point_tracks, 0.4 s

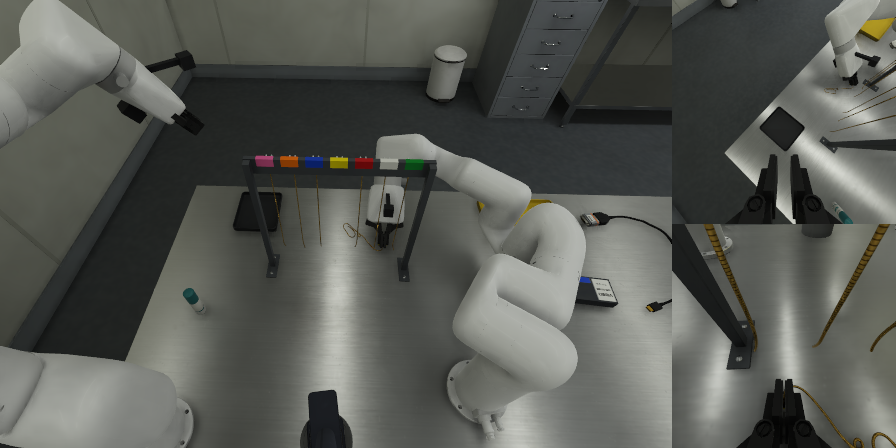R 133 42 960, -6 100 7, -100 -7 6, 2. L -311 -217 719, 41 28 87, 62 61 -49, 13. Camera 802, 0 -63 -78
0: (385.4, 195.3, 0.952)
1: (386.1, 238.2, 0.960)
2: (378.4, 237.6, 0.961)
10: (135.7, 84.5, 0.615)
11: (191.1, 124.0, 0.711)
12: (184.7, 116.8, 0.727)

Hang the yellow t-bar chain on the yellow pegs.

0: (386.3, 191.6, 0.940)
1: (386.1, 234.9, 0.949)
2: (378.8, 234.3, 0.950)
10: (135.7, 84.5, 0.615)
11: (191.2, 124.0, 0.711)
12: (184.7, 116.8, 0.727)
